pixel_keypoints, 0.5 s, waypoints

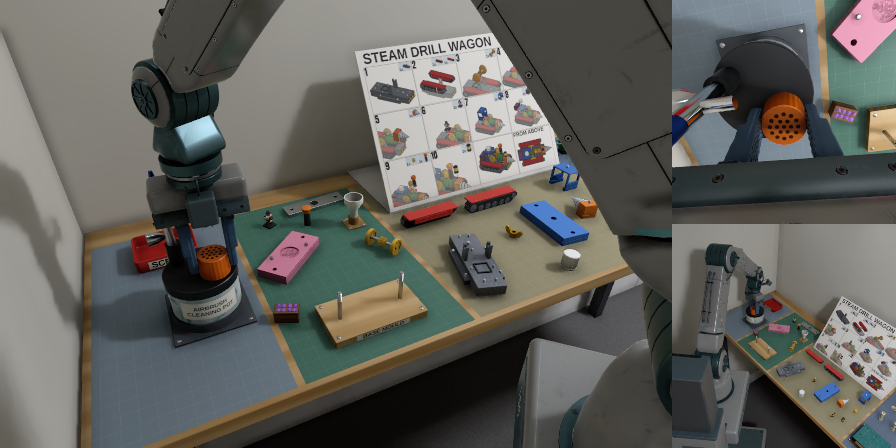R -162 45 610, 3 83 55, 94 -21 27, 39. Base. Camera 1267, -3 -84 -55

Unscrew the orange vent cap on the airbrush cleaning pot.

R360430501368567481386534520 B500500500
